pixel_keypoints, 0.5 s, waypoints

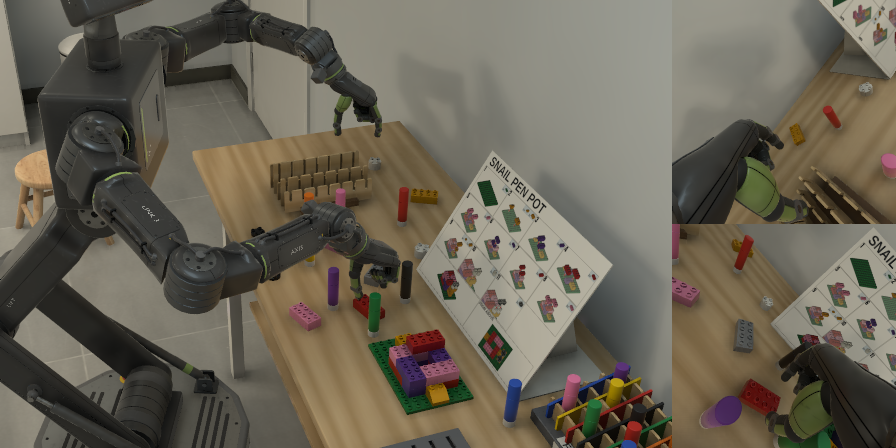R 70 124 1799, -1 84 54, 81 -31 49, 28, tips 15 17 124, 15 76 125, 6 43 74, -10 40 66, -22 39 60. L 50 -212 2103, -2 84 54, -100 -5 3, 50, tips 15 -3 125, 15 -92 125, 7 -44 74, -10 -41 66, -21 -39 60. Base. Camera 1143, 2 -84 -54

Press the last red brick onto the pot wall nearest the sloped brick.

R533525508521608507543594509t500500500i500500500m500500500r500500500l500500500 L523288500505359500536361500t500499500i500499500m500500500l499500500 B500500500
